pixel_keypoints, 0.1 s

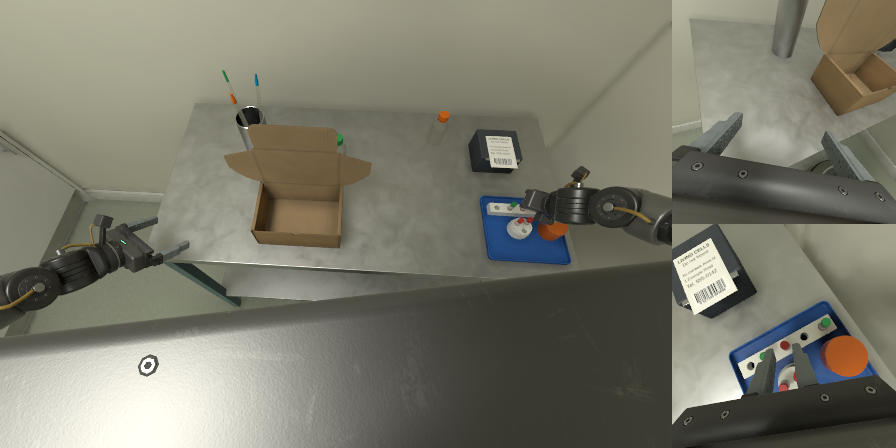R 530 -52 840, 18 -7 98, 93 32 -15, 24. L -422 23 781, 50 -34 80, 81 51 -29, 110. Base. Camera 818, 0 -42 -91

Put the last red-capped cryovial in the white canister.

R716471503686466502702474502 L282542500
